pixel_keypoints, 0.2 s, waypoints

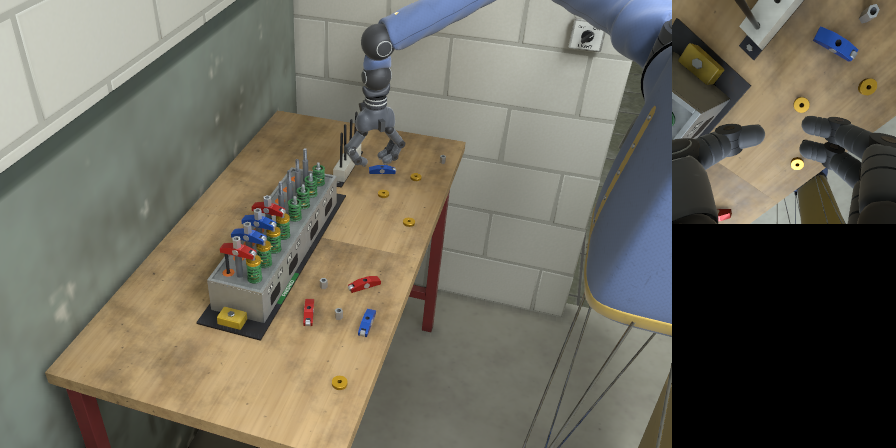R 108 -175 1985, 1 81 59, 93 -22 30, 39, tips 0 -33 159, 15 29 160, -15 29 160. Base. Camera 1162, 0 -80 -60

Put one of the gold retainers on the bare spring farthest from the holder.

R544361510531419509552412510t500496504i500497499m500498499 B500500500
